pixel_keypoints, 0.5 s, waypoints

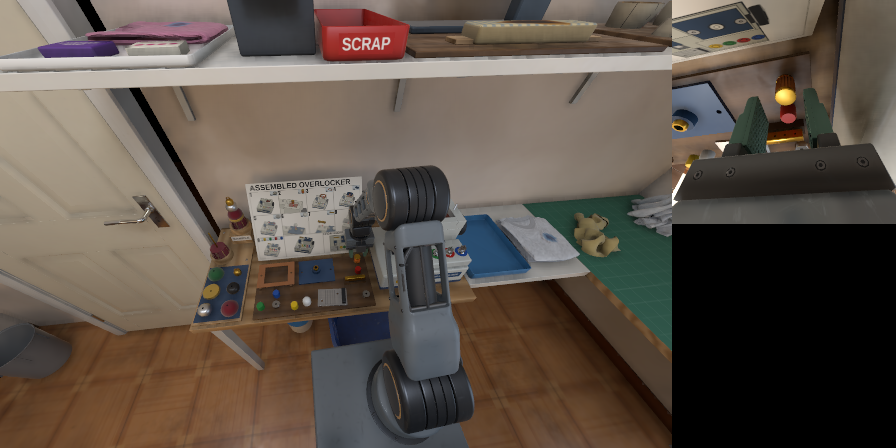R 80 101 832, 0 68 73, 99 -9 8, 40. Base. Camera 749, 0 -68 -73

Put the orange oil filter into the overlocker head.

R523517529 B500500500
